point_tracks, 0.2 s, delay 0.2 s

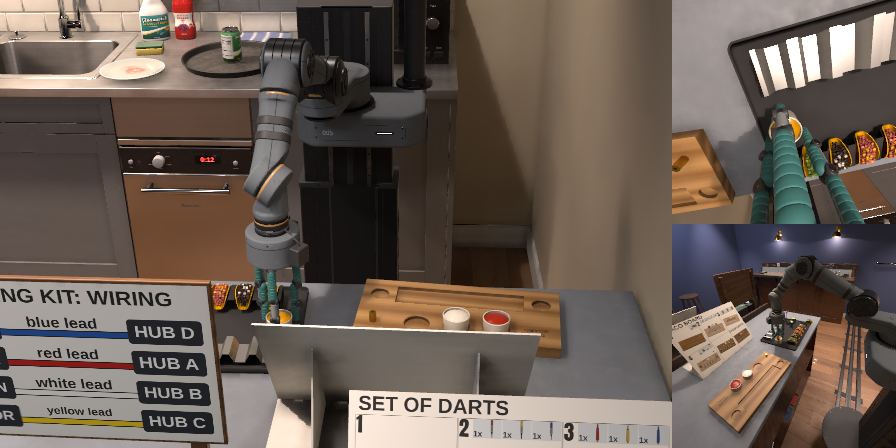R -110 183 1775, 4 88 48, -91 23 -35, 50. Base. Camera 1917, -3 -88 -48
0: (274.0, 264.4, 1.718)
1: (295.0, 312.8, 1.788)
2: (261.1, 322.4, 1.763)
base: (0.000, 0.000, 0.000)

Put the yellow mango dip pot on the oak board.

0: (274.0, 264.4, 1.718)
1: (293.3, 313.2, 1.786)
2: (262.9, 321.8, 1.764)
